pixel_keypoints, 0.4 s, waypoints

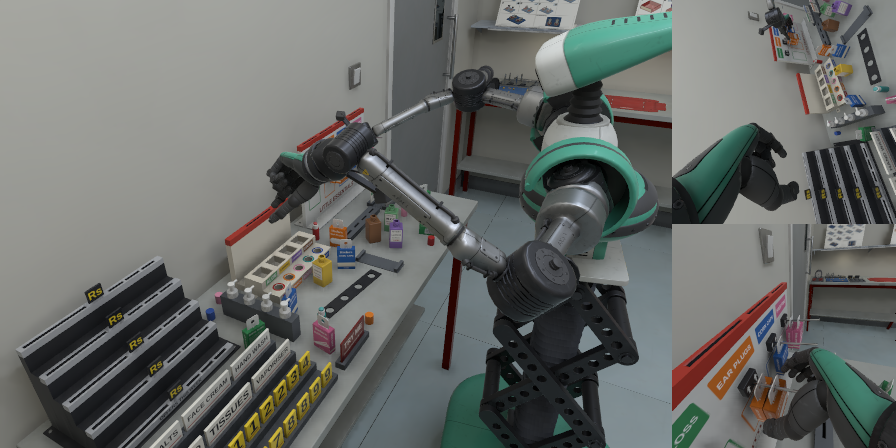R 29 -210 1660, -52 53 67, 51 -45 74, 71, tips 15 3 124, 21 89 126, 4 89 126, -12 88 122, -28 89 109. L -106 -27 890, -67 66 34, 5 50 -86, 24, tips 15 -20 124, 15 -74 126, 6 -43 74, -10 -40 66, -22 -39 59. Base. Camera 1675, -3 -86 -51

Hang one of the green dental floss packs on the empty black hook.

R545353478517400469528383480t500494500i500507499m500507499r500509499l500508497 L484406500439486497441467502t500500500i500500499m500499500r500500499l500500500 B500500500
